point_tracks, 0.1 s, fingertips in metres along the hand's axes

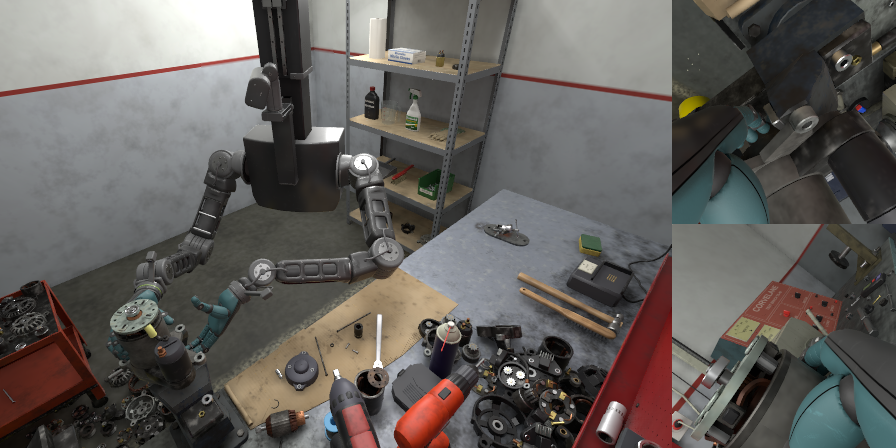R -409 237 750, 74 36 -57, -67 42 -61, 87, tips 15 -3 125, 21 101 125, 4 97 125, -13 98 122. L -347 248 805, -70 8 -71, 24 -91 -34, 96, tips 15 36 106, 21 -130 107, 4 -130 108, -13 -131 104. Base. Camera 1768, -2 -83 -56
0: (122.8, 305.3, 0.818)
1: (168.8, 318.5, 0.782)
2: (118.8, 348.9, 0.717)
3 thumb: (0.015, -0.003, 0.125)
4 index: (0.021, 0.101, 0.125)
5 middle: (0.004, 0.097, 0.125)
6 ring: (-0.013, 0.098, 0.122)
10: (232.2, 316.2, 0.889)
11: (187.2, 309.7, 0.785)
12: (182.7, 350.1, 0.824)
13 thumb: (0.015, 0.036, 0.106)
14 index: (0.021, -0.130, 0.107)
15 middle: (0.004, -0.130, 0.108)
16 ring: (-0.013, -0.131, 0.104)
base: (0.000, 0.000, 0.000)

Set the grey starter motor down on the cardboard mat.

0: (122.4, 305.7, 0.817)
1: (165.0, 321.1, 0.776)
2: (122.3, 347.1, 0.721)
3 thumb: (0.015, 0.032, 0.125)
4 index: (0.020, 0.084, 0.129)
5 middle: (0.004, 0.080, 0.124)
6 ring: (-0.013, 0.090, 0.123)
10: (230.8, 317.1, 0.887)
11: (185.4, 310.6, 0.782)
12: (181.0, 351.2, 0.822)
13 thumb: (0.015, 0.036, 0.107)
15 middle: (0.004, -0.130, 0.109)
16 ring: (-0.013, -0.130, 0.105)
